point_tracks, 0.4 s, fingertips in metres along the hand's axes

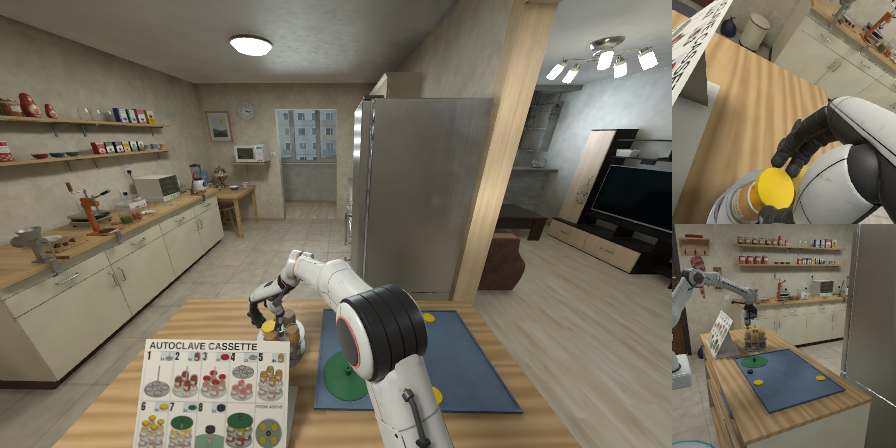R -241 356 802, 0 93 37, -94 -13 32, 47, tips 22 31 176, 34 99 178, 9 99 178, -14 59 83, -31 58 75. Base. Camera 819, 0 -93 -37
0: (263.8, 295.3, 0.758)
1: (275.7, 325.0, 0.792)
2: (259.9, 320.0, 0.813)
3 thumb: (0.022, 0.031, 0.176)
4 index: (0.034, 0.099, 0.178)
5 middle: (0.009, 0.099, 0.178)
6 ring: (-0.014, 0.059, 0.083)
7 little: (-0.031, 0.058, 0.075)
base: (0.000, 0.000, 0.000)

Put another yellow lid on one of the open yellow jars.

0: (265.0, 302.0, 0.768)
1: (274.9, 330.4, 0.804)
2: (262.8, 326.5, 0.821)
3 thumb: (0.022, 0.036, 0.176)
4 index: (0.034, 0.097, 0.177)
5 middle: (0.009, 0.097, 0.177)
7 little: (-0.030, 0.058, 0.075)
